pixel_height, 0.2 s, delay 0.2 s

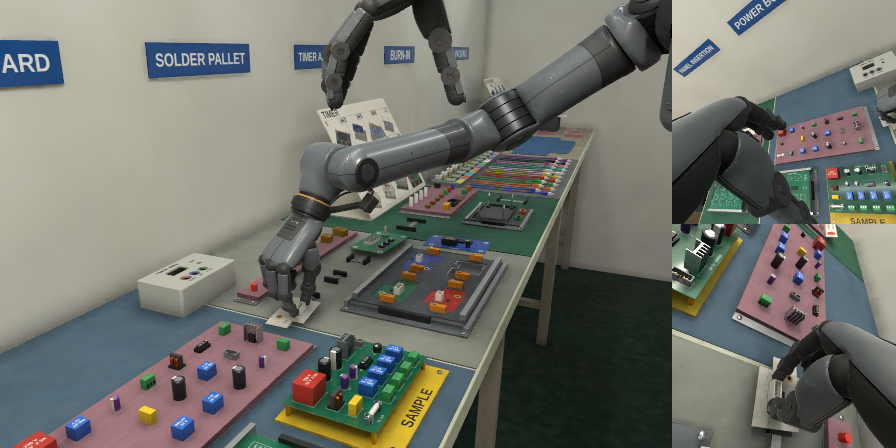R -65 376 801, 5 99 11, -69 11 -72, 7, tips 16 29 123, 25 62 125, 6 44 73, -13 40 65. L 59 39 566, 0 100 0, 100 0 -3, 96, tips 17 13 122, 29 -106 123, 6 -107 125, -18 -107 121. Base. Camera 401, 0 30 96, 100 1 0

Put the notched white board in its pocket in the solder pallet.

R315266077498501501493t501505499i500495499m500500496r500500496 L395091363 B500500500
